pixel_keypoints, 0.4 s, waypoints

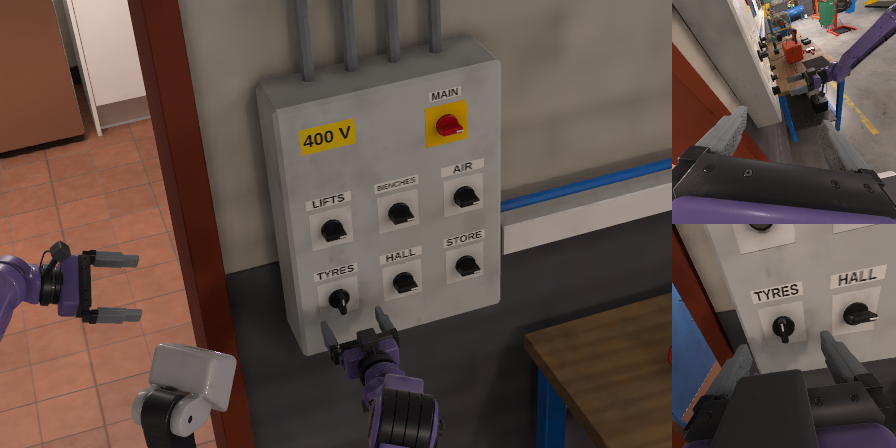R 31 182 2061, -30 -52 80, 95 -24 20, 94. L -347 109 1909, 94 5 35, 14 85 -51, 94. Camera 2499, -8 -82 -57

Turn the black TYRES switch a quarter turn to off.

R548738476495686477555662477 L226590500299638500295550500
